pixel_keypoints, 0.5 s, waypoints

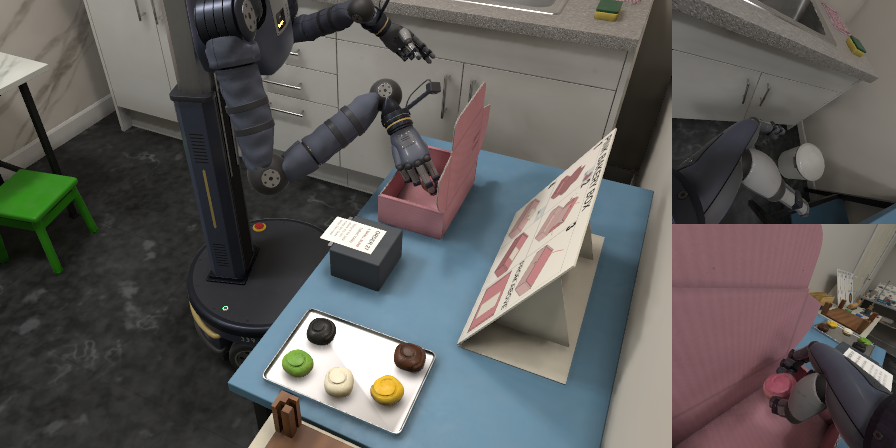R 215 -89 1347, 45 76 47, 4 51 -86, 33, tips 15 22 124, 24 69 126, 7 70 125, -10 40 65, -22 39 58. L 250 -476 1738, 66 74 -13, -42 21 -88, 96, tips 15 12 123, 24 -105 124, 6 -106 125, -10 -40 66, -22 -39 60. Base. Camera 890, -3 -77 -64

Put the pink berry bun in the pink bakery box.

R573408531592463527595478532t500501500i500500500m500500500r500500500l500500500 L558206500t500500500i500500500m500500500r500500500l501500501
